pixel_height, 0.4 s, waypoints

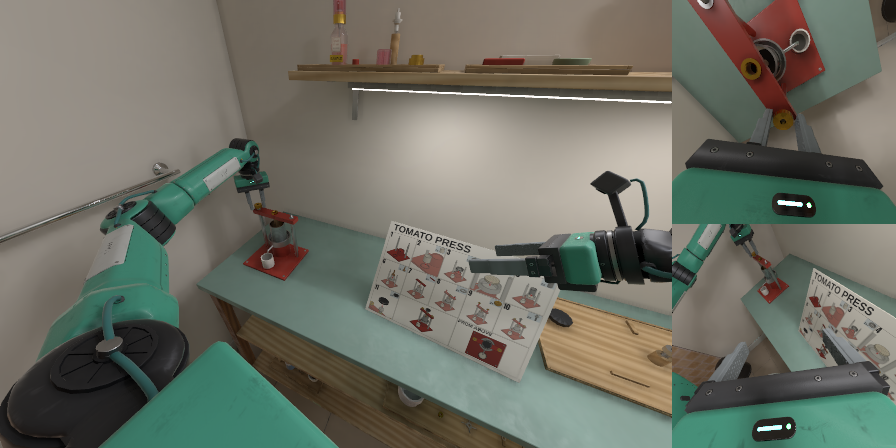R 269 272 279, -60 58 56, 78 25 57, 110. L -299 441 735, 0 100 0, -91 0 -42, 34. Base. Camera 657, 0 58 81, 100 0 0

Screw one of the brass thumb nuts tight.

R492257385 L257204217500454501500 B500500500
